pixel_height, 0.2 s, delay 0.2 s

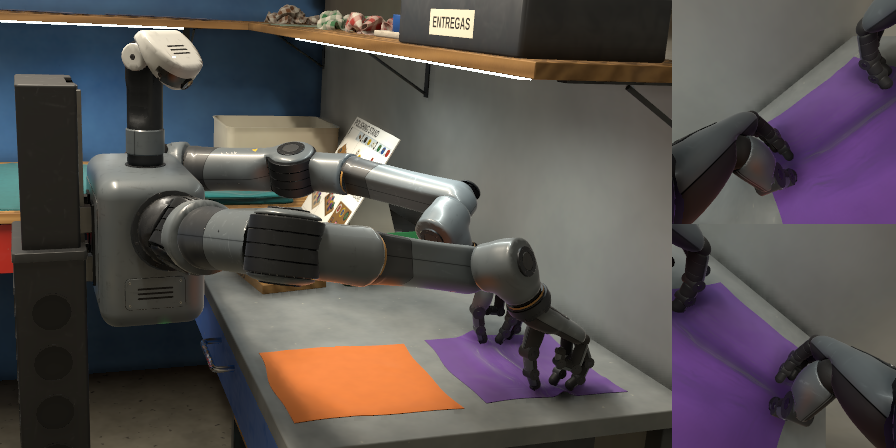R 354 533 1218, 0 100 0, 96 0 29, 29, tips 17 22 123, 25 59 123, 6 76 124, -13 40 59. L 298 532 1397, 0 100 -1, -96 0 -29, 25, tips 16 -29 124, 24 -56 124, 6 -84 124, -13 -40 67. Base. Camera 549, 1 24 97, 100 -5 0

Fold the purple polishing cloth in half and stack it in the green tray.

R549381012500500500480t501508499i500495500m500495500r500501498 L492336012500500500475t501489497i499505498m500505500r500500495 B500500500
